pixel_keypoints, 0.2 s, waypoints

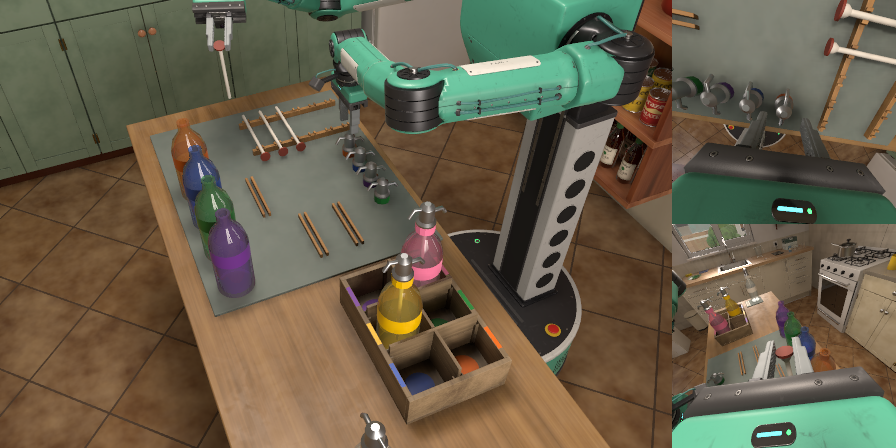R -249 -384 1360, 5 92 -39, -100 4 -4, 24. L 32 -252 1579, 1 71 71, -40 -64 65, 50. Base. Camera 1055, -2 -70 -71

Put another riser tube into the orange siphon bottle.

R368162481369218466360218467 L512284500 B500500500
